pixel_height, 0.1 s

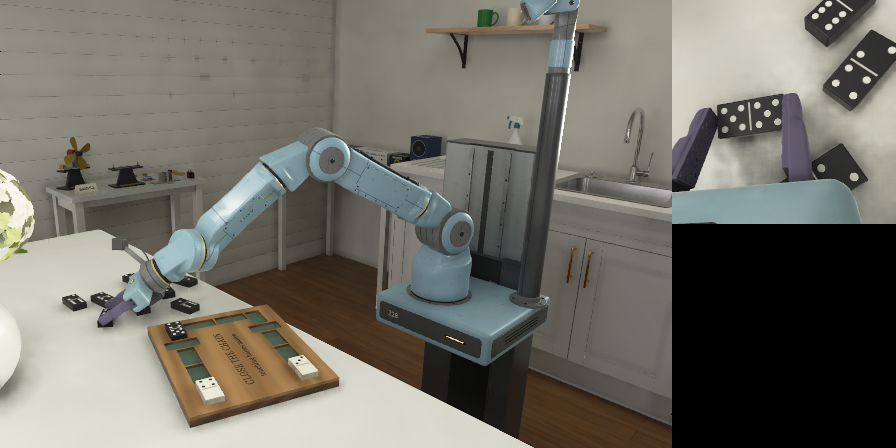R -431 466 1004, -81 55 -17, -21 0 98, 56. Base. Camera 488, 1 27 96, 100 -3 0

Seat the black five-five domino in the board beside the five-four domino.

R111305021500500500497
